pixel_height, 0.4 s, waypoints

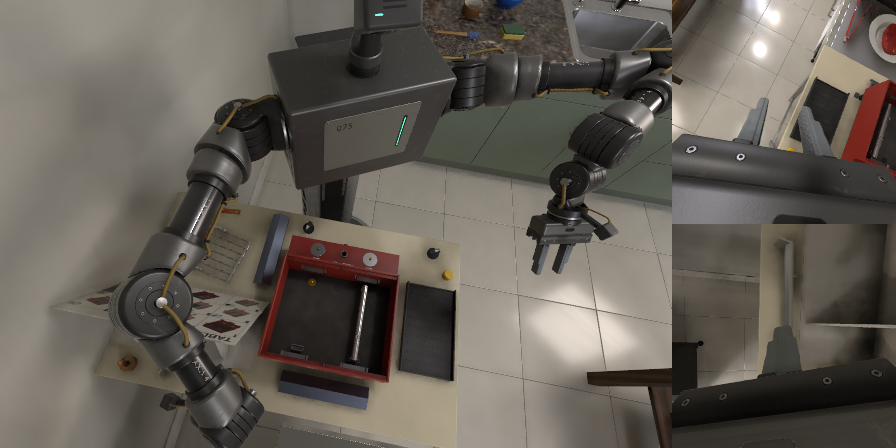R -265 896 -7, -39 90 21, -7 -25 96, 0. L 501 682 235, 4 79 -62, -100 0 -6, 38. Base. Camera 1027, 4 90 44, 100 -5 0

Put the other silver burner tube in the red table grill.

R212379075488515523530 L546267346500499500500 B500500500
